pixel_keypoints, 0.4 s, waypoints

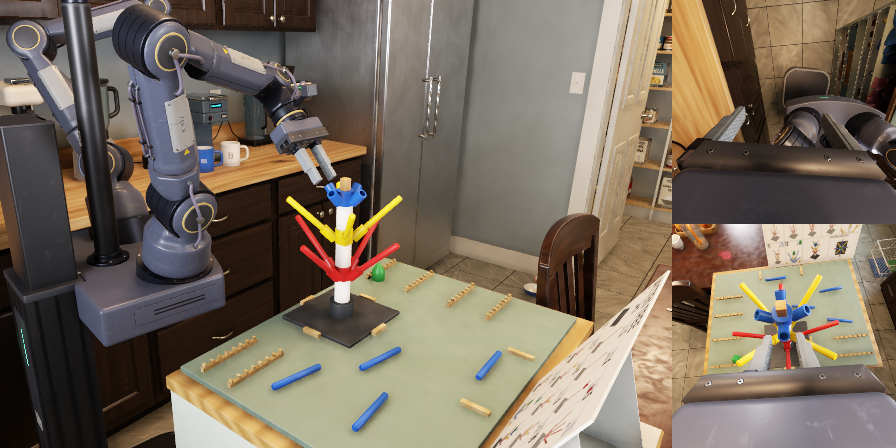R -27 -98 1082, 49 86 -14, -64 25 -73, 34. L -464 -344 1461, -2 94 33, 67 26 -70, 110. Base. Camera 580, 2 -94 -33

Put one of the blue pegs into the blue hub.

R471318472503397473483403477 L325240500 B500500500
